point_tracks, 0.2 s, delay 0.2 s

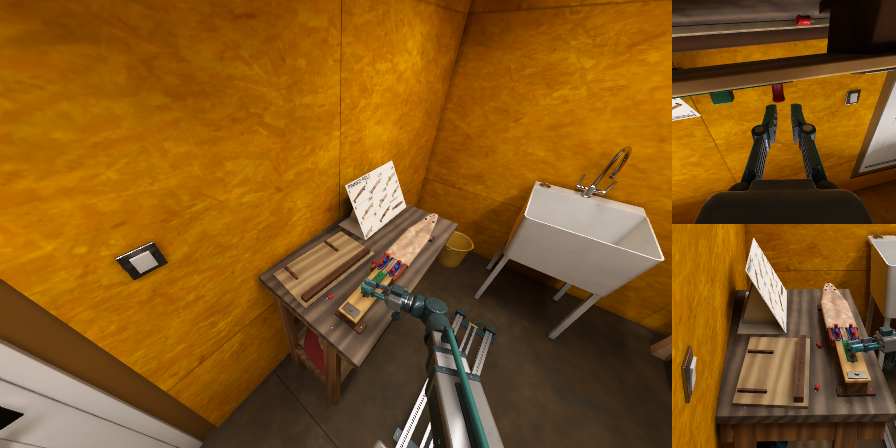R 110 220 803, -86 -26 44, -51 49 -71, 18. Base. Camera 788, 0 -79 -62
0: (398.7, 298.0, 0.750)
1: (367.9, 280.8, 0.816)
2: (363.5, 288.1, 0.789)
base: (0.000, 0.000, 0.000)

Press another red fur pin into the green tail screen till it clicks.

0: (378.0, 280.0, 0.725)
1: (353.3, 278.4, 0.821)
2: (347.5, 284.1, 0.794)
